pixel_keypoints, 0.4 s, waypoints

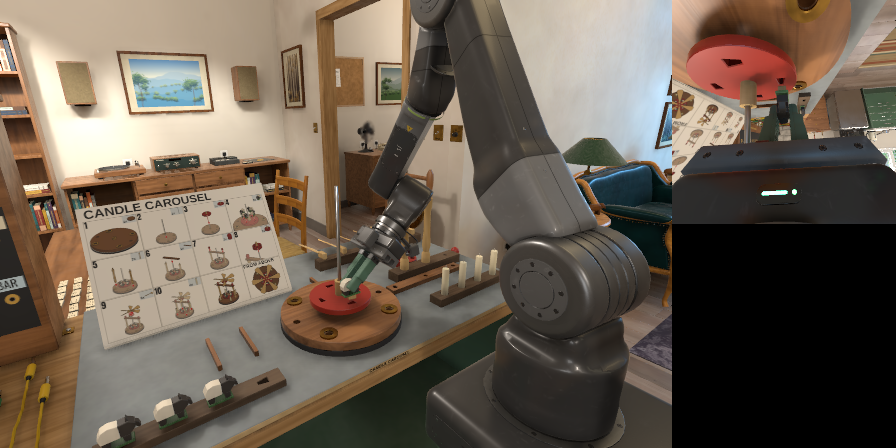R 29 121 732, -60 79 -15, 52 24 -82, 13. Base. Camera 1319, -4 -95 -31

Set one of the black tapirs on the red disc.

R545524507510591499515597513 B500500500
